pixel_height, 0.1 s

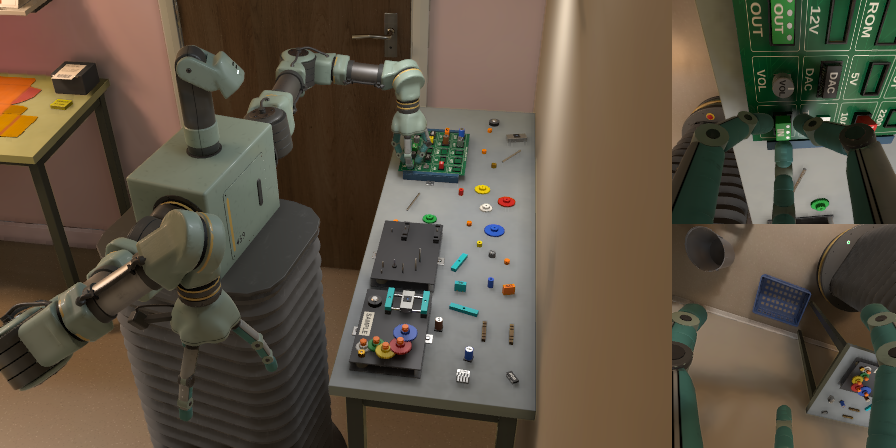R -214 843 806, 0 100 0, 38 0 92, 142, tips 0 -82 147, 71 41 147, -71 41 147. L 155 1123 1826, 6 100 -8, 95 -3 32, 22, tips 0 19 147, 17 -10 146, -16 -10 147. Base. Camera 1164, -3 59 81, 100 4 0

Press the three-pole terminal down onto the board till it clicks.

R214370321500500500500t500500500 L410158046500500500501t500500500i500500500m501500500 B500500500
